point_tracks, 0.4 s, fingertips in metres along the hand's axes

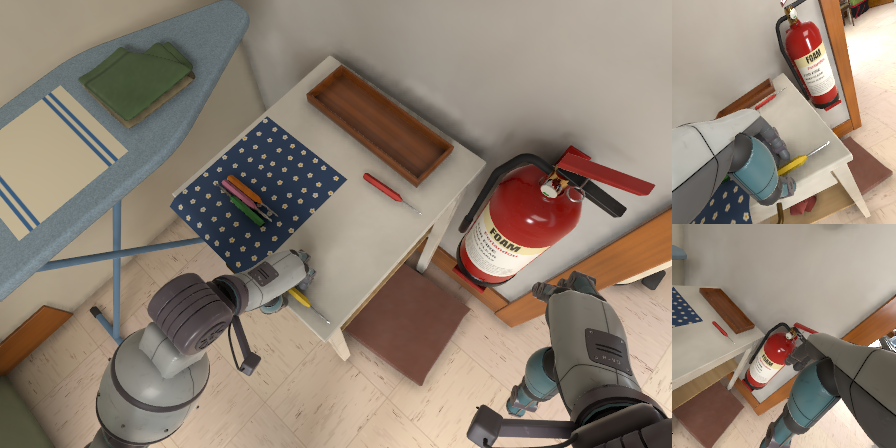R 238 146 497, 6 36 93, 41 -86 31, 119, tips 21 -14 152, 30 130 154, 6 130 154. L -83 125 778, 8 35 93, -65 73 -22, 30, tips 21 -32 153, 30 -83 155, 5 -84 155. Base. Camera 782, -6 -37 -93
0: (582.8, 333.2, 0.385)
1: (517.8, 402.7, 0.475)
2: (548.2, 292.1, 0.518)
3 thumb: (0.021, -0.014, 0.152)
4 index: (0.030, 0.130, 0.154)
5 middle: (0.006, 0.130, 0.154)
10: (276.9, 274.8, 0.666)
11: (281.3, 300.1, 0.773)
12: (299.5, 279.6, 0.784)
13 thumb: (0.021, -0.032, 0.153)
14 index: (0.030, -0.083, 0.155)
15 middle: (0.005, -0.084, 0.155)
base: (0.000, 0.000, 0.000)

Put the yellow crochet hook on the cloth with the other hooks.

0: (582.7, 333.1, 0.385)
1: (517.8, 402.6, 0.475)
2: (548.1, 292.1, 0.518)
5 middle: (0.006, 0.130, 0.155)
10: (277.2, 275.1, 0.668)
11: (283.4, 298.1, 0.776)
12: (297.7, 282.0, 0.784)
13 thumb: (0.021, -0.038, 0.153)
14 index: (0.029, -0.077, 0.155)
15 middle: (0.005, -0.078, 0.155)
